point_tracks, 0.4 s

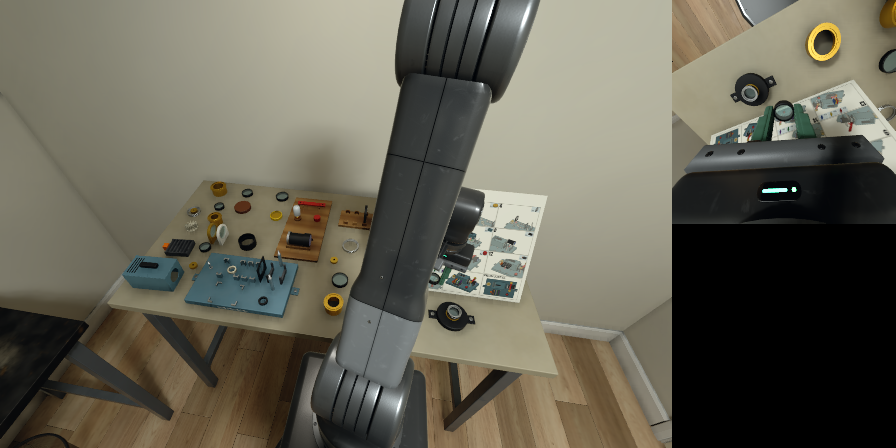R 241 127 740, 0 71 70, -88 -33 33, 28. Base. Camera 751, 0 -71 -70
0: (446.3, 242.4, 0.655)
1: (443.4, 278.9, 0.732)
2: (423.7, 271.3, 0.748)
base: (0.000, 0.000, 0.000)

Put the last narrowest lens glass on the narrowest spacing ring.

0: (476.9, 262.4, 0.648)
1: (465.1, 294.9, 0.729)
2: (456.7, 291.6, 0.736)
